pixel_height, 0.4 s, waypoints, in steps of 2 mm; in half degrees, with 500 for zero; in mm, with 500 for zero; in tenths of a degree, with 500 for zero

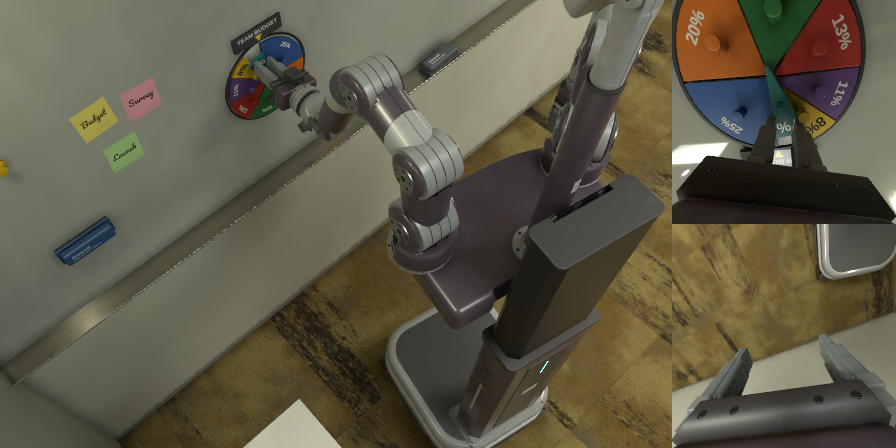R 548 1384 1145, 0 100 0, -87 0 -49, 94. L -218 1038 1039, -66 1 75, -73 -25 -64, 24. Base. Camera 2237, -5 86 52, 100 6 0

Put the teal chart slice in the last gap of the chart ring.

L269066597498499504500 B500500500
